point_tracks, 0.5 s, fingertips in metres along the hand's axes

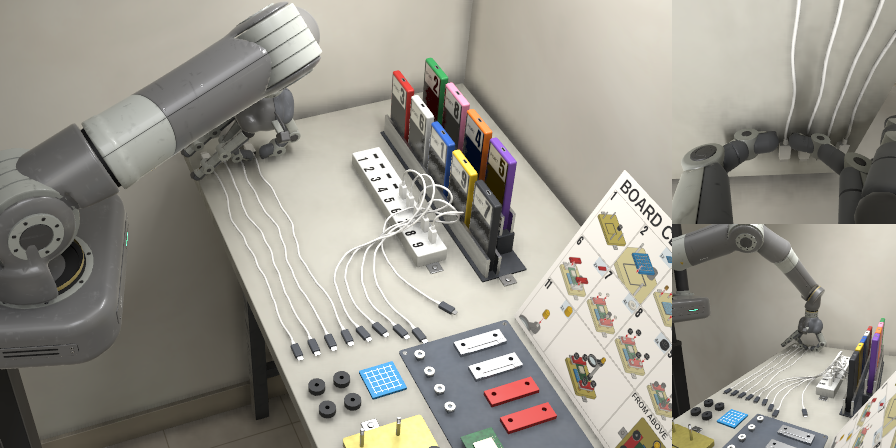R -152 -128 2001, -16 65 74, -91 18 -36, 11, tips 0 -19 158, 30 125 157, 0 16 160, -30 125 157. Base. Camera 1251, 1 -74 -67
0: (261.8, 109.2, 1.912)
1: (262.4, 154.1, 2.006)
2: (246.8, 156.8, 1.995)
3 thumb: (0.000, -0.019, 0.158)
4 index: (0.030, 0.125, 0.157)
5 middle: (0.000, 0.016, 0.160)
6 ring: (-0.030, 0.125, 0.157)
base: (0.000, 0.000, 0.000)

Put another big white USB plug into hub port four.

0: (261.6, 110.0, 1.912)
1: (259.2, 155.5, 2.005)
2: (249.3, 157.1, 1.998)
3 thumb: (0.000, -0.013, 0.158)
5 middle: (0.000, 0.008, 0.160)
